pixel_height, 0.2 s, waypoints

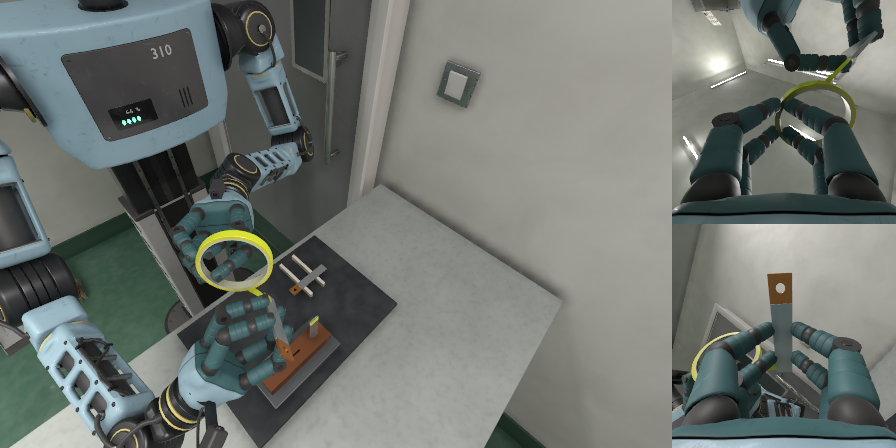R -56 382 178, 69 -52 51, 63 78 -6, 14, tips 19 -16 130, 19 14 129, -19 15 129, -19 -15 130. L -133 330 224, 9 -24 -97, 99 -8 11, 1, tips 19 7 130, 19 -10 130, -19 -12 132, -19 5 130. Base. Camera 730, 5 75 66, 100 -6 0

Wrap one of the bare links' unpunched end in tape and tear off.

R280322343501504512486t500516494i500472483m500470483r500530482 L196288354509498460499t502481490i498533475m498531481r498471480
